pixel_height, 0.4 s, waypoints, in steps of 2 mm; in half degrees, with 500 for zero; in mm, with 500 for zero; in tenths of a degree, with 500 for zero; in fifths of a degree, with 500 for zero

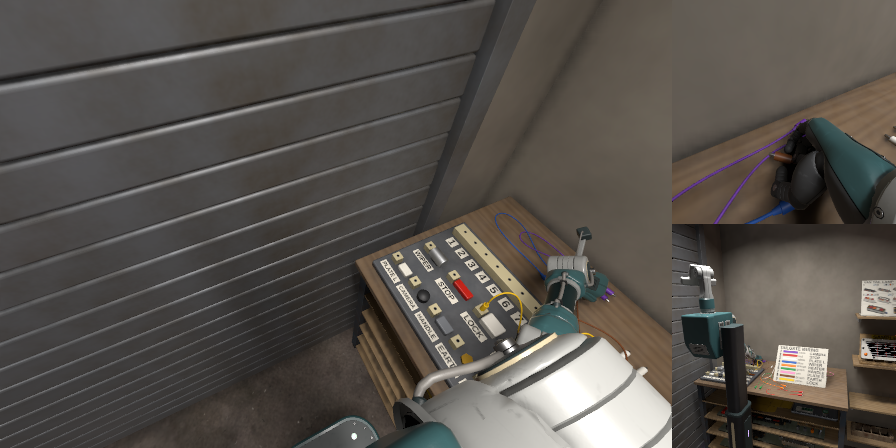R 675 745 387, 22 84 49, 91 0 -41, 11, tips 17 28 106, 17 66 108, 6 43 74, -10 40 66, -22 39 60. Base. Head -25 52. Camera 1593, 0 79 62, 100 0 0

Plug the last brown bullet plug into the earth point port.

R570277422498500500501t499499500i500500499m500500500r500500500l500500500 B499500500 E500500
